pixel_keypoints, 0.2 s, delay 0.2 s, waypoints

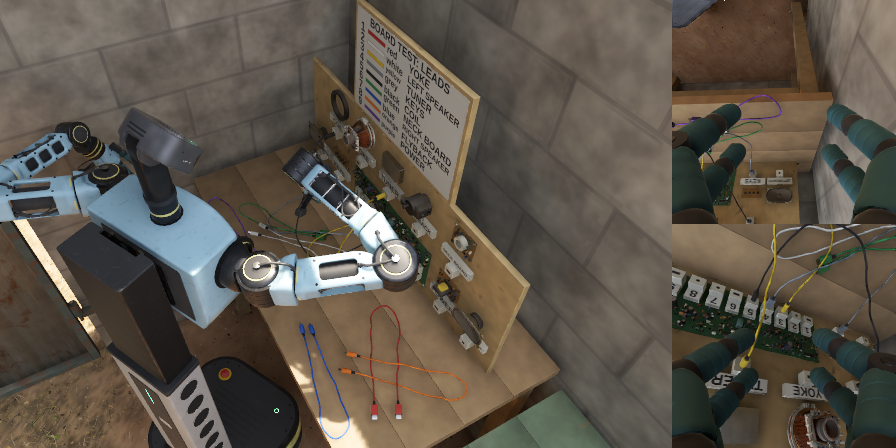R -13 -67 1414, 28 27 92, -82 -43 37, 43, tips 19 -30 131, 19 30 131, -19 30 131, -19 -30 131. L -604 -143 1624, 42 43 80, -43 -68 59, 65, tips 19 40 131, 19 -41 131, -19 -41 131, -19 41 131. Base. Camera 1318, 0 -66 -75

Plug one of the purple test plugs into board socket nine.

R478436500505468499482452501t500499501i500501500m500500500r500500500 L266395501293412502300441499t500500500i500500500m500500500r500501500 B450428394
